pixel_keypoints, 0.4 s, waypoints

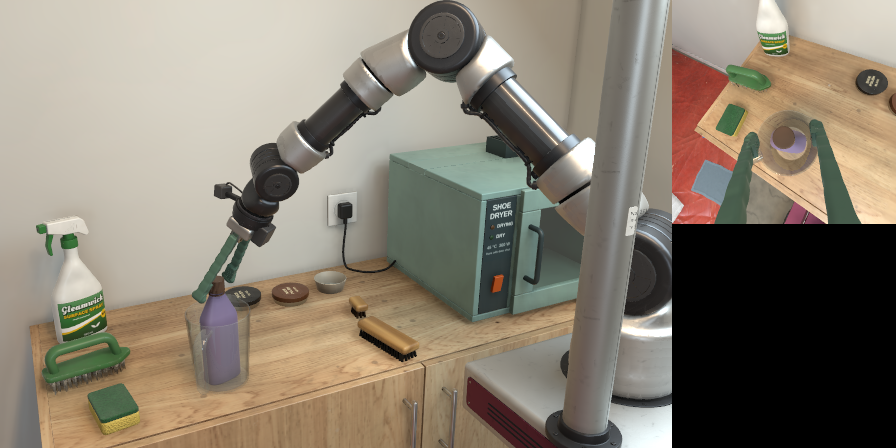R -219 110 1215, -46 75 49, 42 -30 86, 77. Camera 719, 0 -94 -34

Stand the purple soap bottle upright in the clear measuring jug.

R406513497
